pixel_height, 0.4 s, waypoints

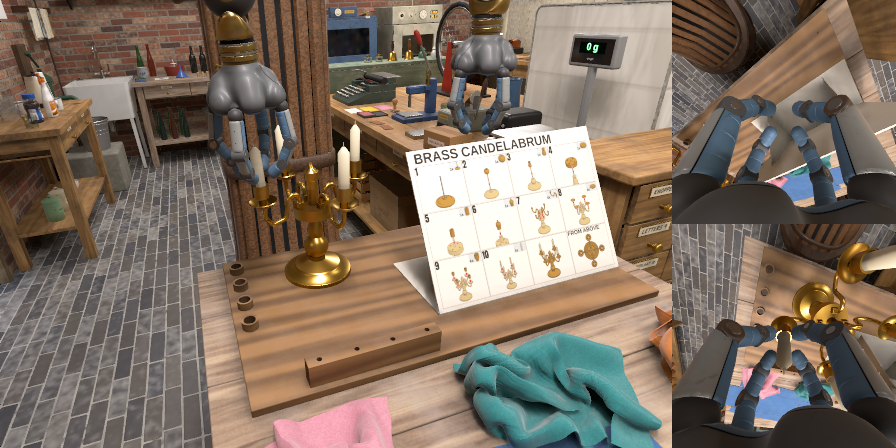R -150 243 731, 2 100 4, 99 -2 -15, 37, tips 0 -29 178, 28 0 179, 0 28 178, -28 0 179. L 297 230 939, 0 100 0, 89 0 46, 40, tips 0 30 179, 30 0 179, 0 -30 179, -30 0 179. Base. Camera 515, -2 44 90, 100 4 0

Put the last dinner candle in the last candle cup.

R256159288500500500501t500500500i501500501m500501500r499500500 L476123285500500500501i500500500m500500500r500500500 B500500500
